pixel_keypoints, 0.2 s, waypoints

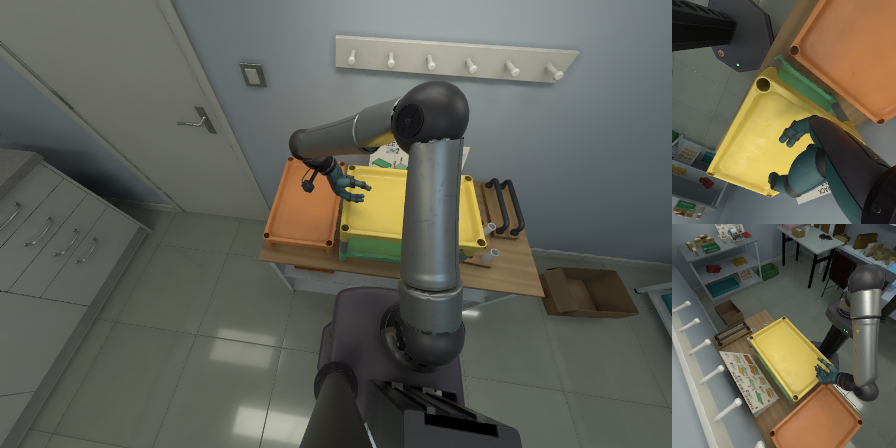R 87 -99 712, 96 25 13, -22 36 91, 49, tips 16 18 124, 23 82 126, 6 82 125, -10 40 64, -21 39 58. Base. Camera 958, 0 -48 -88

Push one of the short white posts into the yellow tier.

R535424470574451488557457513t500488500i500505500m500505500r500500502l500499501 B499500500
